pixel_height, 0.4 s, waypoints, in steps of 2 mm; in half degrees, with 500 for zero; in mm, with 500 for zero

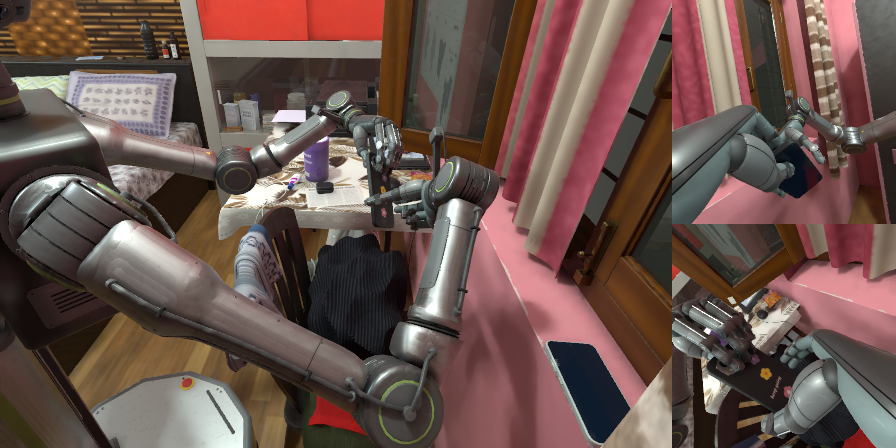R 110 400 690, -75 46 48, 66 44 61, 88, tips 18 2 148, 28 109 149, 8 109 149, -12 48 78, -25 47 71. L 90 344 749, 7 64 -76, -62 63 48, 4, tips 16 -44 147, 23 -67 150, 4 -64 149, -15 -61 145, -33 -62 130. Camera 1400, 0 55 84, 100 0 0

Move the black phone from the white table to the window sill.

R384202499500500500499t500500500i500500501m500500500r499500500l500500499 L376167528500500500496t505467485i501524489m501509495r500504498l500500500
